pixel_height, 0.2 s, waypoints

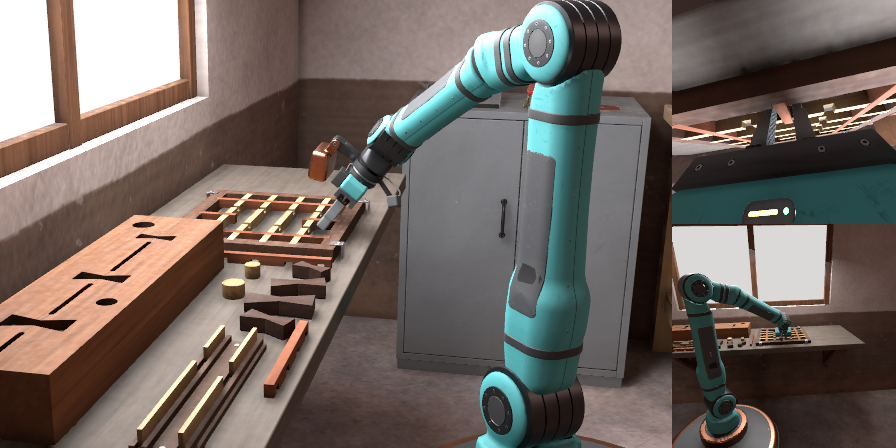R -16 523 1847, -60 79 11, -18 0 -98, 23. Camera 546, 0 28 96, 100 -1 0

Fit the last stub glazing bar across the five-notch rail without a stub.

R324221022500500499505
